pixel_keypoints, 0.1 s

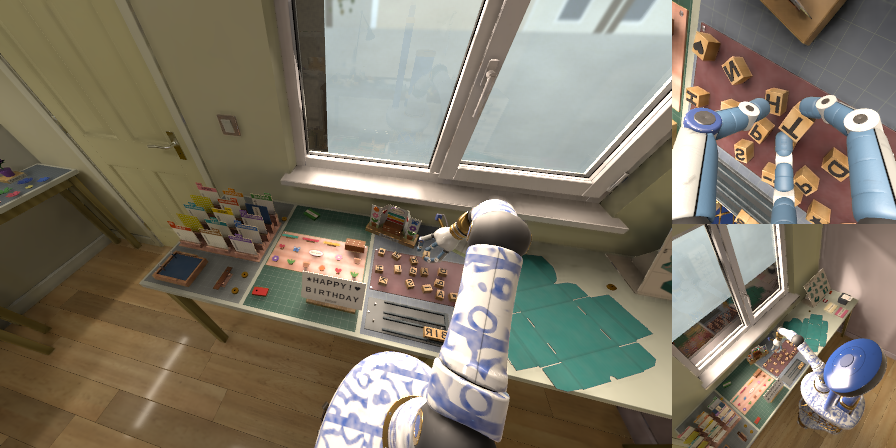R 352 110 883, -41 53 74, 85 53 9, 33, tips 0 -23 146, 21 13 147, -22 13 147. Base. Head 13 45. Camera 1535, 0 -70 -71

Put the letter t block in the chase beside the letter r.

R610524484583552462591554472t500500500i497499499m504499499 B500500500
